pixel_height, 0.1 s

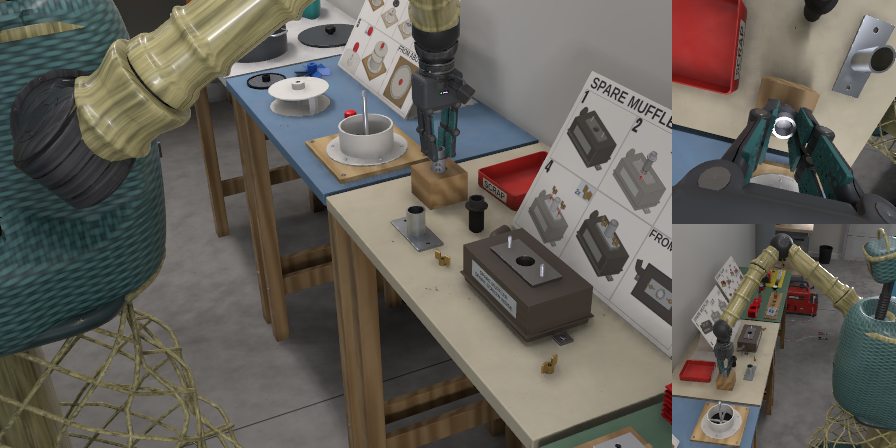R 141 704 1466, 0 100 0, -93 0 -37, 23. Base. Camera 812, -4 50 86, 100 7 0

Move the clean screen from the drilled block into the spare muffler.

R438128144500500500477 B500500500
